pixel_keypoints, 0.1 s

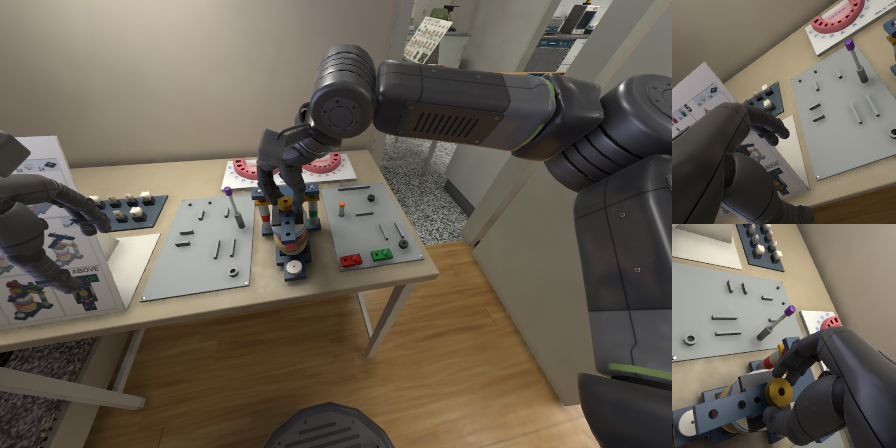R -93 -42 416, -3 69 73, -85 -40 35, 30, tips 15 25 124, 24 69 126, 6 69 125, -10 41 64, -22 40 58. L -312 34 275, -4 68 73, 36 69 -63, 74, tips 15 -2 124, 24 -91 126, 7 -92 125, -10 -40 66, -21 -39 59. Base. Camera 1247, 4 -69 -72

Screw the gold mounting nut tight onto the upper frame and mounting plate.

R440371504461465522438461485t500504500i500494500m501496500r500500502l501499502 L141413502230591496260498506t500500500i500500500m500500500r500500500l500500500 B500500500
